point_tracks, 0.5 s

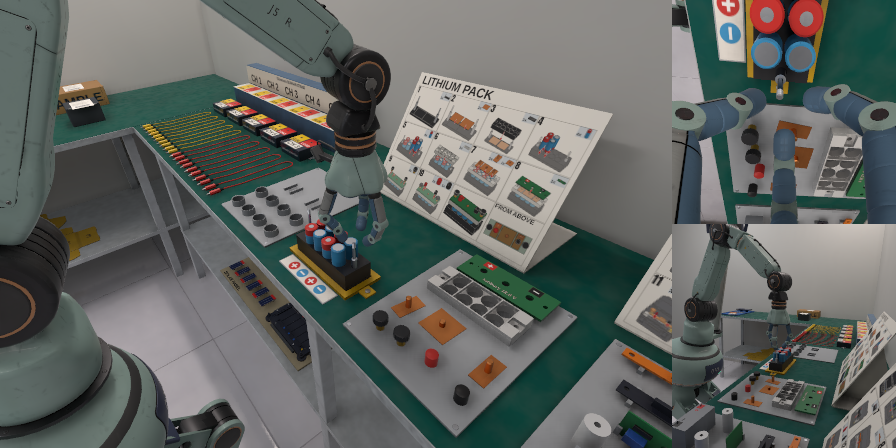R 35 13 640, 5 82 57, 98 -16 15, 32, tips 0 -24 147, 22 12 147, -20 12 147. Base. Camera 490, -5 -82 -57
0: (354.9, 166.2, 0.571)
1: (340.9, 233.2, 0.636)
2: (371.0, 228.2, 0.644)
3: (0.000, -0.024, 0.147)
4: (0.022, 0.012, 0.147)
5: (-0.020, 0.012, 0.147)
base: (0.000, 0.000, 0.000)

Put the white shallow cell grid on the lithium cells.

0: (436.5, 187.9, 0.538)
1: (401.8, 263.2, 0.591)
2: (453.9, 244.7, 0.622)
3: (0.000, -0.048, 0.147)
4: (0.042, 0.024, 0.147)
5: (-0.041, 0.024, 0.147)
